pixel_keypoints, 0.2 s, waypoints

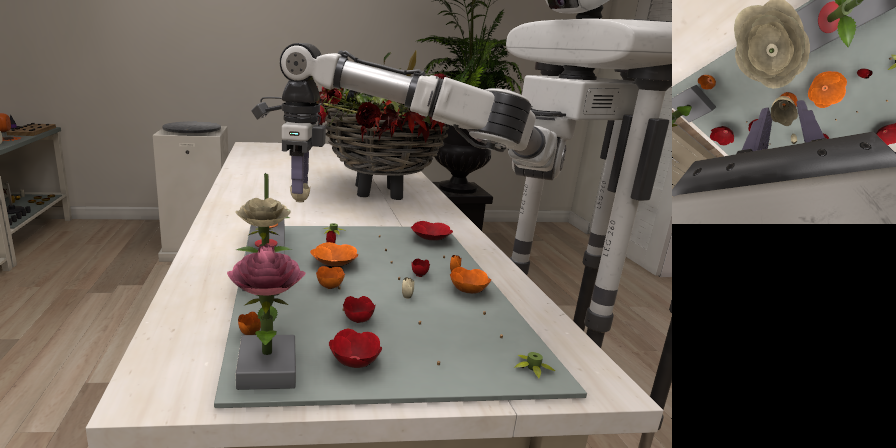R -69 -77 987, -4 94 34, 14 -33 93, 36. Base. Camera 1381, 4 -94 -33

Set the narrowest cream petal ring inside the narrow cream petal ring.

R441331500438429502445421497 B500500500
